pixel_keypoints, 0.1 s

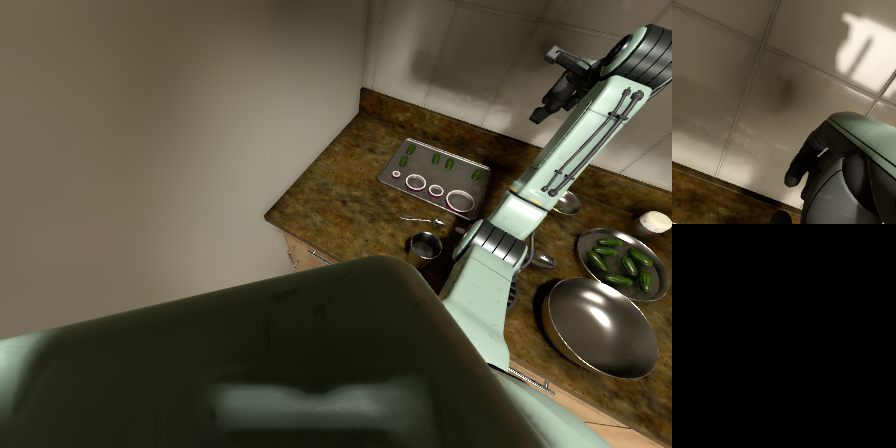R 484 -272 622, -6 26 96, 63 -74 24, 16, tips 22 32 128, 23 81 131, 8 52 89, -13 49 79. Base. Head 76 58. Camera 1526, 0 -53 -85

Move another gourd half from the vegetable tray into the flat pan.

R751265499699333501703322498t500500500i500500500m500500500r500500500 B507500539
